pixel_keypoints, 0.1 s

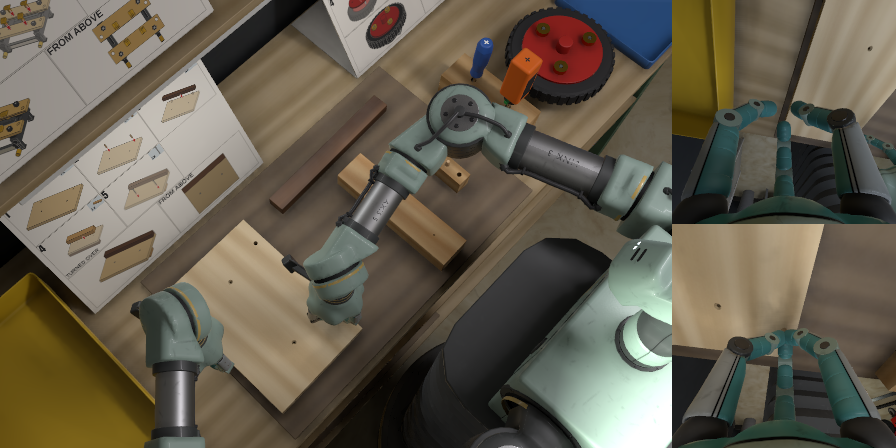R -1 153 1328, -1 37 93, 90 -40 16, 0, tips 0 -5 145, 5 3 146, -4 4 146. L -208 208 1209, 0 37 93, -2 -93 37, 20, tips 0 18 147, 16 -9 146, -15 -9 147. Base. Camera 1345, 0 -37 -93

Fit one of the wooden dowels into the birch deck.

R499603512493636511503629511t500504498i492495496m507494496 L354669501368675501367716500t500500499i500500500m500500500 B500500500
